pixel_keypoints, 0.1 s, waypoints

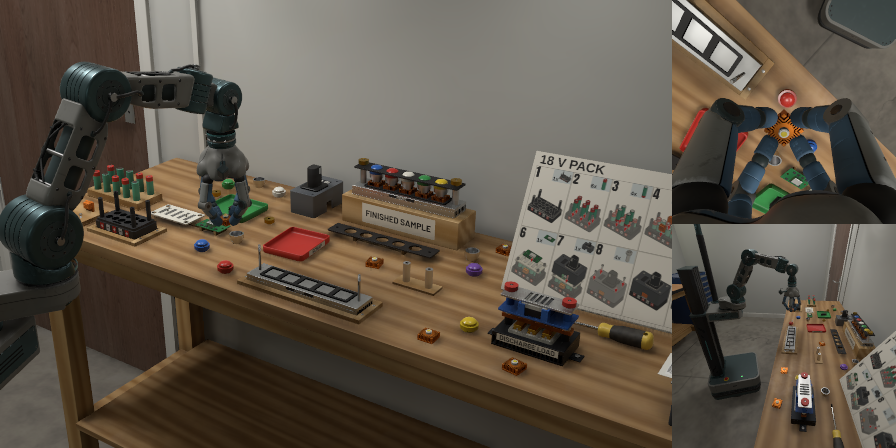R -236 -18 1896, 0 92 40, -79 -25 56, 27, tips 0 -23 157, 23 0 157, 0 23 157, -23 0 157. Base. Camera 875, 0 -92 -40

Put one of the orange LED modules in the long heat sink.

R418418477425501479415496475t500506498i490500496m500489495r510500496
